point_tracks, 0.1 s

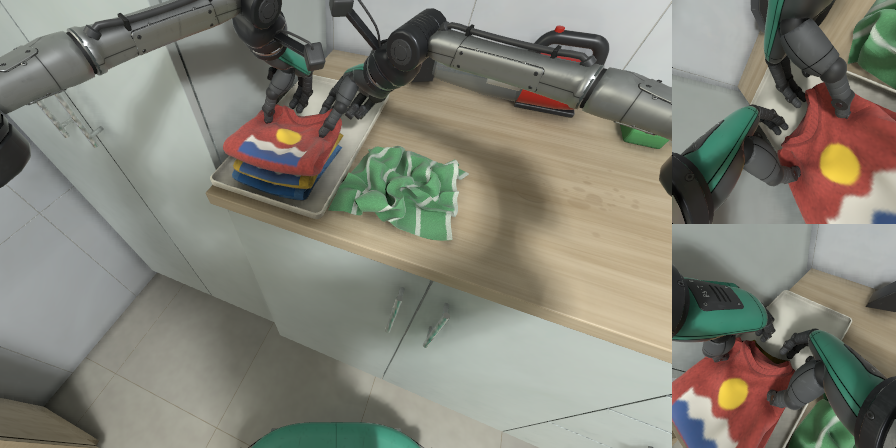R -17 -187 584, -58 60 55, 6 -64 76, 62, tips 15 8 124, 23 85 125, 6 85 125, -10 40 66, -22 39 60. L -98 -213 600, -32 57 75, -56 52 -64, 61, tips 15 -9 124, 24 -85 126, 7 -85 125, -10 -40 66, -21 -39 59. Base. Head 0 46. Camera 1293, 0 -60 -80
0: (367.5, 62.1, 0.518)
1: (323.7, 129.5, 0.553)
2: (327.3, 111.6, 0.615)
3: (0.015, 0.008, 0.124)
4: (0.023, 0.085, 0.125)
5: (0.006, 0.085, 0.125)
6: (-0.010, 0.040, 0.066)
7: (-0.022, 0.039, 0.060)
10: (297.8, 45.7, 0.510)
11: (267.5, 115.9, 0.574)
12: (296.7, 103.0, 0.626)
13: (0.015, -0.009, 0.124)
14: (0.024, -0.085, 0.126)
15: (0.007, -0.085, 0.125)
16: (-0.010, -0.040, 0.066)
17: (-0.021, -0.039, 0.059)
base: (0.000, 0.000, 0.000)
head: (0.001, 0.801)

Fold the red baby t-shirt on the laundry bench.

0: (367.7, 63.5, 0.519)
1: (324.0, 130.6, 0.554)
2: (327.7, 112.6, 0.617)
5: (0.006, 0.086, 0.126)
7: (-0.021, 0.039, 0.060)
10: (297.9, 47.2, 0.512)
11: (267.7, 117.0, 0.577)
12: (296.8, 104.0, 0.629)
14: (0.024, -0.086, 0.126)
15: (0.006, -0.085, 0.126)
